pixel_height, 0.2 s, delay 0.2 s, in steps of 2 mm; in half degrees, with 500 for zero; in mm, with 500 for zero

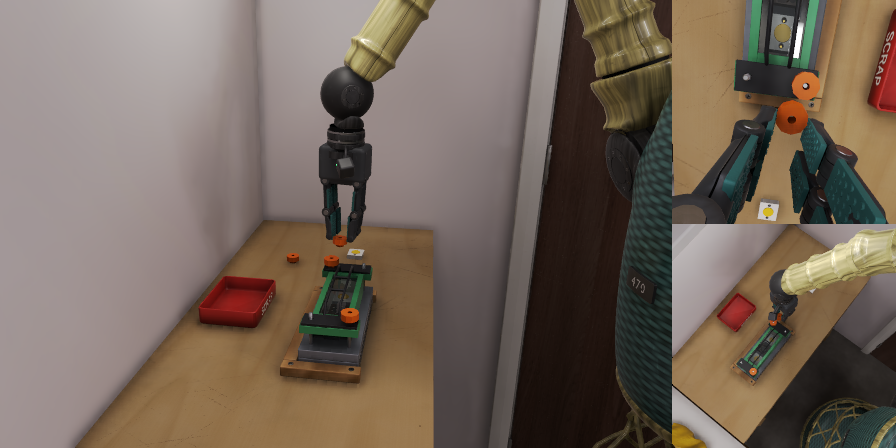R 17 352 970, -1 100 0, -95 -1 30, 24. Camera 1364, 0 34 94, 100 -1 0

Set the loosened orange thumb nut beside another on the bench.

R324234492500589500494
